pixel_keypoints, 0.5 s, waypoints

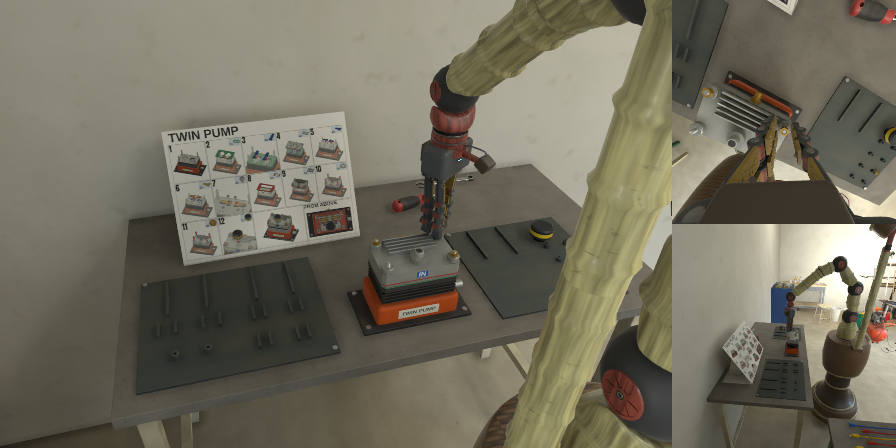R 202 -3 1046, 0 81 59, 70 -42 58, 22. Base. Camera 1582, 0 -81 -59

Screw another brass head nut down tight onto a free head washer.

R607421494606508491594491498 B500500500
